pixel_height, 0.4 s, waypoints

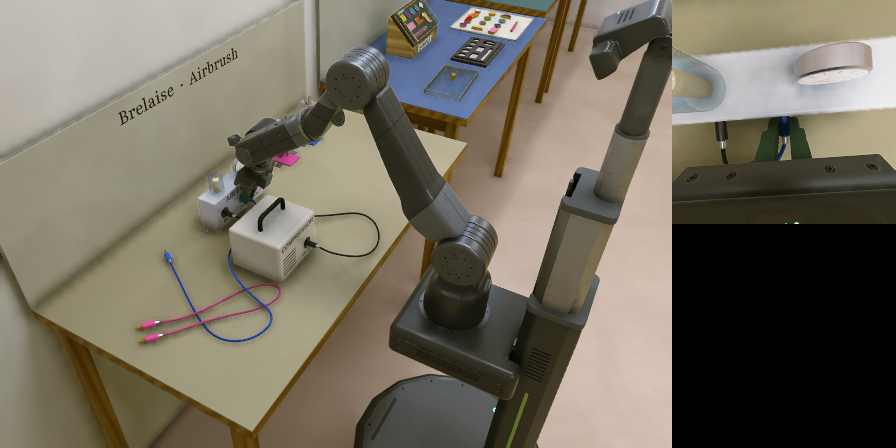R -236 946 1277, -30 94 16, 49 1 87, 12. Base. Camera 998, 0 63 78, 100 -1 0

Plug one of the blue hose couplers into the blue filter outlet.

R247196052500500500516 B499500500
